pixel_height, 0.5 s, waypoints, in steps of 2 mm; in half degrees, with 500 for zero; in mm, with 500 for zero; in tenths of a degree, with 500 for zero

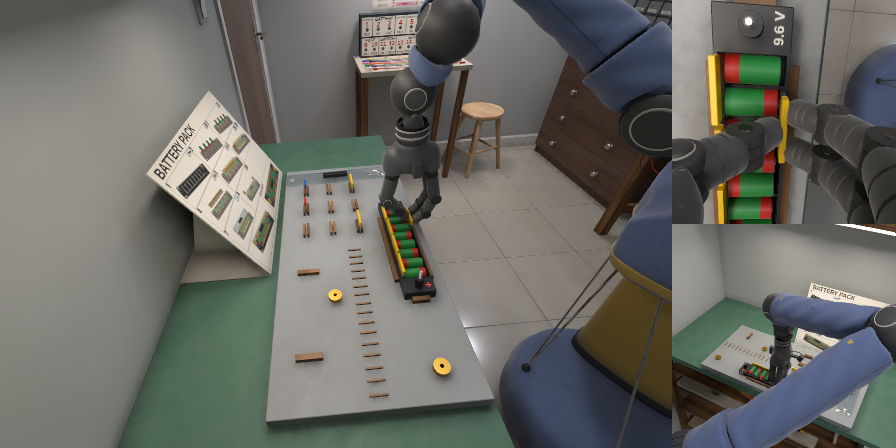R 141 438 556, 8 100 4, 99 -8 7, 0, tips 0 -11 175, 15 10 178, -15 9 177. Base. Camera 1332, -3 64 77, 100 5 0

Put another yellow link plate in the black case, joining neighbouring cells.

R408212445497500500500t500526485i500479490m500480490
